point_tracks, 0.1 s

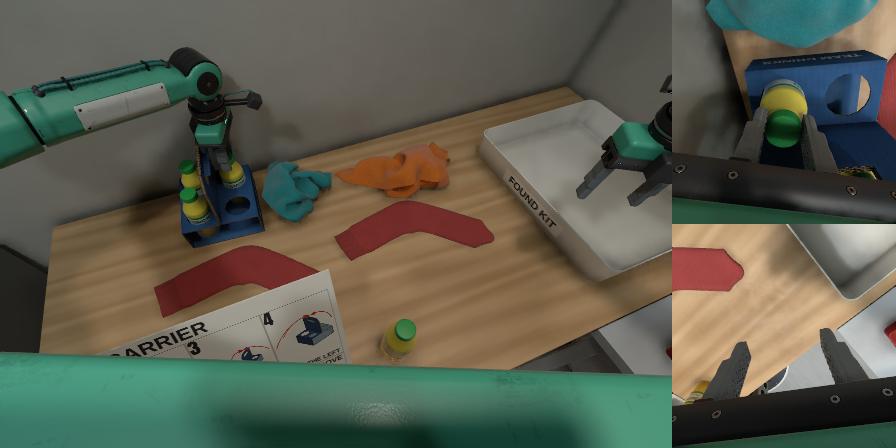R 447 -49 533, 0 55 83, 98 16 -11, 70. L -249 -149 752, 0 56 83, 3 83 -55, 33. Base. Camera 681, 0 -56 -83
0: (672.3, 135.9, 0.433)
1: (580.1, 188.8, 0.538)
2: (639.0, 197.0, 0.528)
10: (210.5, 115.1, 0.653)
11: (225.0, 166.8, 0.738)
12: (228.6, 150.2, 0.767)
base: (0.000, 0.000, 0.000)

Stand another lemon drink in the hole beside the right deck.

0: (671.8, 135.7, 0.433)
1: (579.7, 188.6, 0.538)
2: (638.6, 196.8, 0.528)
10: (210.6, 115.8, 0.654)
11: (224.2, 171.4, 0.732)
12: (229.5, 147.0, 0.776)
base: (0.000, 0.000, -0.001)
